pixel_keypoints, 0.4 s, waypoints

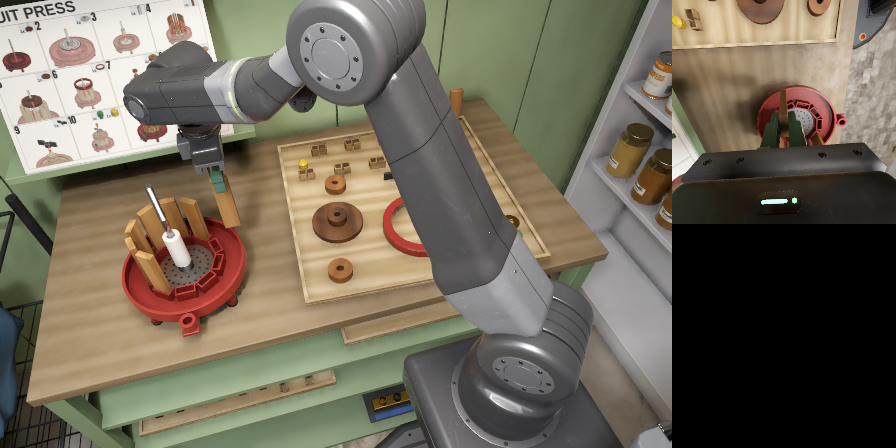R -213 -75 878, 5 66 75, 24 72 -65, 11. Base. Camera 833, -5 -66 -75

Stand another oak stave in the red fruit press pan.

R306436416331506422331520429 B500500500
